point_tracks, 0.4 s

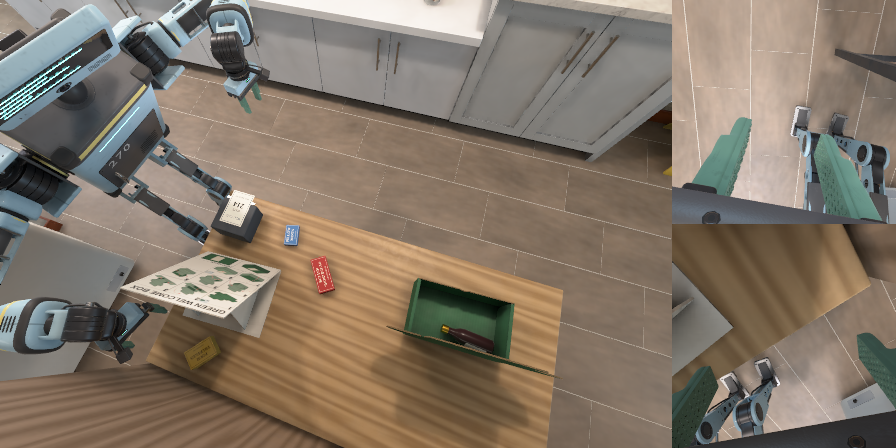R -532 289 863, 6 34 94, -64 74 -23, 109. L -276 -401 1022, 7 36 93, -48 83 -28, 50. Base. Camera 1771, -7 -35 -94
0: (113.6, 324.7, 0.751)
1: (162.7, 307.7, 0.878)
2: (126.8, 345.1, 0.849)
10: (238.7, 72.7, 0.910)
11: (245.8, 109.8, 1.012)
12: (257.6, 94.4, 1.032)
base: (0.000, 0.000, 0.000)

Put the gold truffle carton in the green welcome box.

0: (133.4, 332.9, 0.747)
1: (181.3, 316.6, 0.872)
2: (143.2, 351.2, 0.846)
10: (238.7, 72.7, 0.911)
11: (245.8, 109.8, 1.012)
12: (257.6, 94.4, 1.032)
